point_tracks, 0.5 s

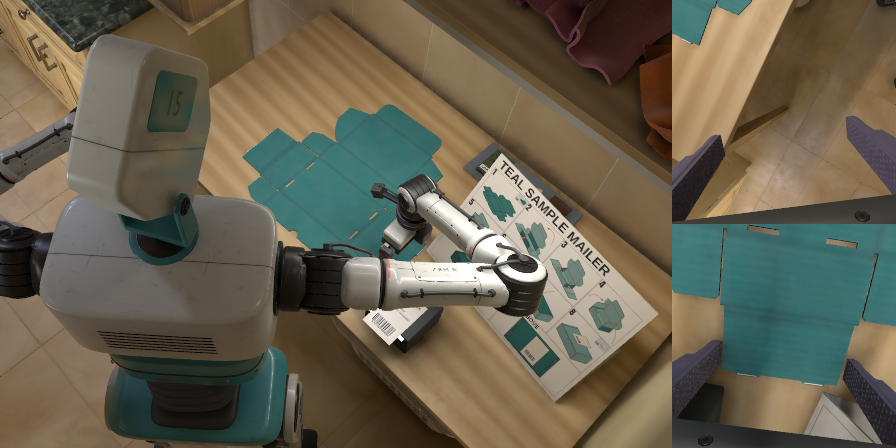R 151 68 1594, -2 49 87, 68 -63 37, 128. L -398 -112 1541, 16 32 93, -17 94 -30, 128. Base. Camera 1430, 2 -49 -87
0: (408.5, 227.5, 1.489)
1: (381.0, 275.2, 1.566)
2: (423.2, 232.3, 1.622)
10: (128.0, 148.0, 1.429)
11: (142.9, 203.1, 1.519)
12: (160.1, 140.6, 1.563)
base: (0.000, 0.000, 0.000)

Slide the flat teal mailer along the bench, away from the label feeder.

0: (408.6, 227.5, 1.488)
1: (381.9, 274.3, 1.566)
2: (422.4, 233.2, 1.619)
10: (128.1, 147.7, 1.429)
11: (143.1, 202.9, 1.518)
12: (160.1, 140.3, 1.563)
